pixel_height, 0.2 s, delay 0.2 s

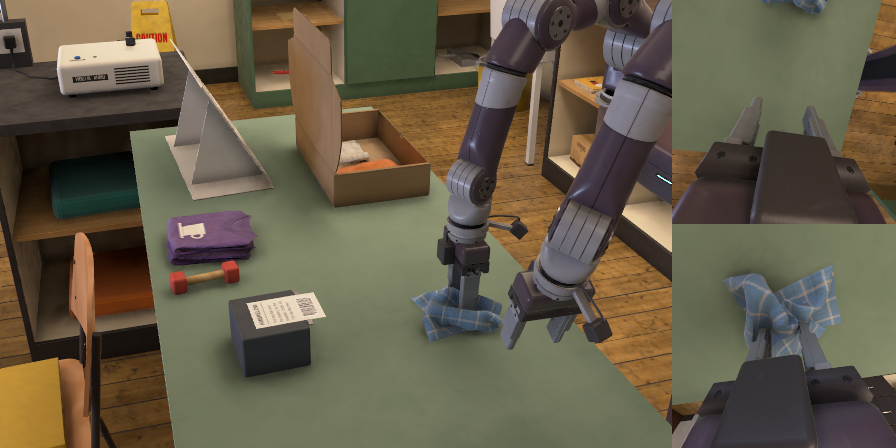R 212 776 1201, -1 100 1, -24 -1 97, 43. L 269 672 943, -9 93 36, 97 1 23, 60. Base. Camera 815, 0 47 89, 100 1 0

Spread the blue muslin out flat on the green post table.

R460292045500500500513 L531332143 B500500500
